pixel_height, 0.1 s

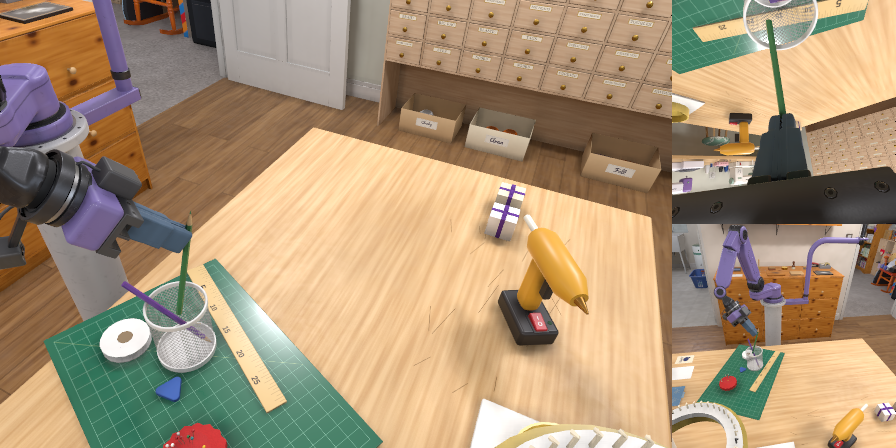R -172 356 400, 57 73 38, -56 0 83, 1. Camera 577, 2 64 77, 100 -4 0

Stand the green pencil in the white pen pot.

R177262181500500500499
